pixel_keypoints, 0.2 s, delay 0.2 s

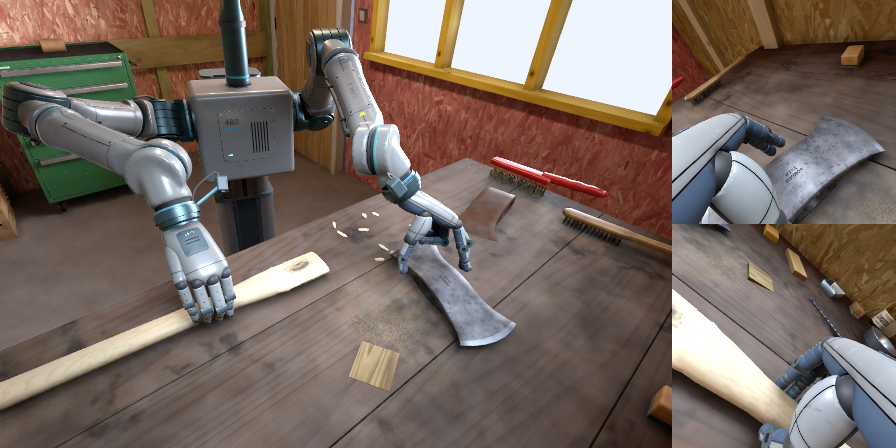R -190 123 591, -3 83 56, 61 46 -64, 37, tips 16 22 121, 21 75 123, 4 73 123, -12 71 119, -28 71 108. L 169 71 629, -1 97 26, -99 2 -12, 93, tips 15 8 122, 24 -102 120, 6 -103 123, -9 -32 79, -18 -32 70. Camera 1437, 4 -82 -57

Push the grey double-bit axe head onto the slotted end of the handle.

R347539471357615467367640482t502537484i499476495m500488496r500494499l500500500 L606463498572571492632559508t500500500i500500500m500500500r500500499l500500500
